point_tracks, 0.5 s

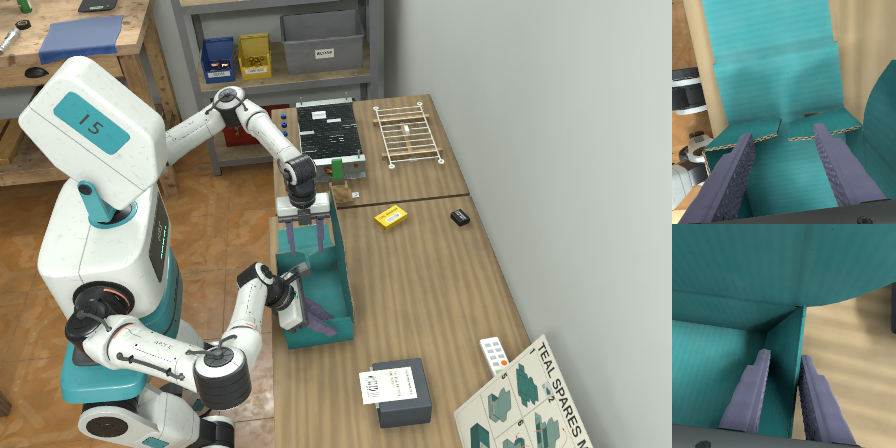R -17 241 1423, 60 47 65, 17 71 -68, 29. L -77 62 1567, 2 73 68, 99 -10 7, 61. Base. Camera 1212, -5 -72 -69
0: (296.0, 304.7, 1.345)
1: (326.4, 315.6, 1.439)
2: (329.8, 332.5, 1.406)
10: (302.8, 212.9, 1.485)
11: (320.8, 245.1, 1.570)
12: (290.4, 248.2, 1.564)
base: (0.000, 0.000, 0.000)

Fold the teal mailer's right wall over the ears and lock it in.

0: (296.8, 317.3, 1.373)
1: (338.1, 326.0, 1.440)
2: (339.7, 335.5, 1.419)
10: (302.9, 216.6, 1.494)
11: (320.5, 248.4, 1.579)
12: (289.8, 251.4, 1.573)
